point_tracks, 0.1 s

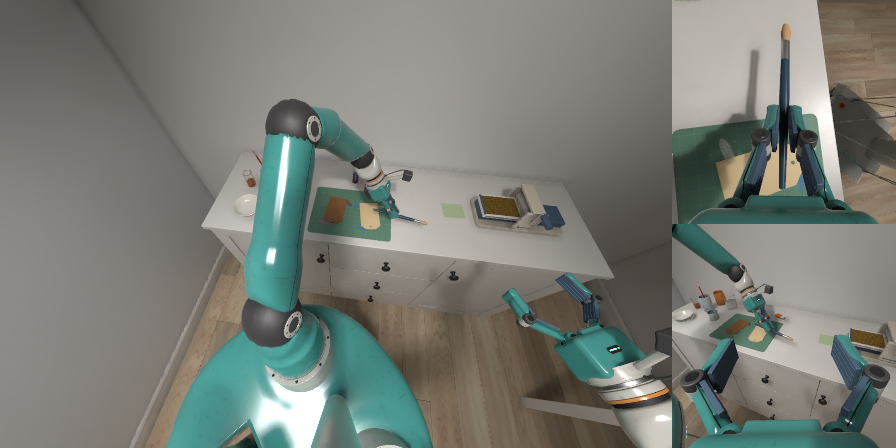R 343 102 386, -24 -73 64, 97 -21 11, 96. L 195 -39 754, 53 67 52, -29 72 -63, 10. Camera 691, 0 -55 -84
0: (604.1, 360.8, 0.309)
1: (504.2, 290.8, 0.379)
2: (562.8, 274.4, 0.392)
10: (377.4, 184.3, 0.692)
11: (392.4, 214.4, 0.744)
12: (393.5, 208.3, 0.763)

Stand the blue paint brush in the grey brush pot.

0: (604.1, 360.8, 0.309)
1: (504.1, 290.8, 0.379)
2: (562.8, 274.3, 0.392)
10: (374.1, 172.2, 0.671)
11: (386.0, 206.5, 0.721)
12: (387.1, 203.0, 0.735)
